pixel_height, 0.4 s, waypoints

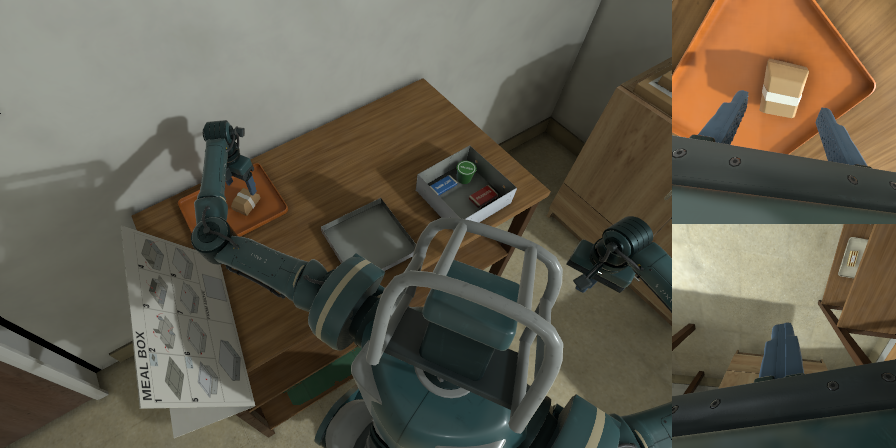R 476 937 424, 0 100 1, -78 0 62, 0. L -352 987 794, 1 100 -1, 87 -1 -49, 75. Base. Camera 1075, -6 83 55, 100 8 0

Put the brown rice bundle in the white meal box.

R582285138 L245201016500499500500 B500500500
